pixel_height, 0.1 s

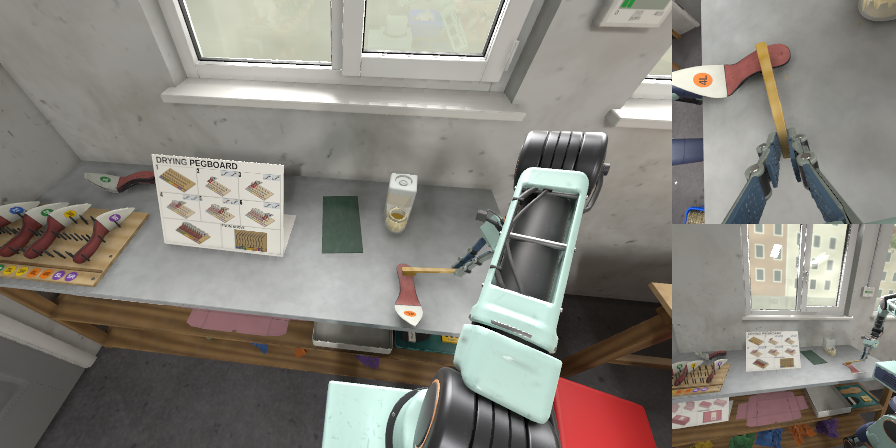R 376 712 446, -48 87 -14, 6 19 98, 13. Base. Head 6 49. Camera 762, 0 75 66, 100 0 0

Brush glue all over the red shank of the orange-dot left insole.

R457263046497500499497 E499500
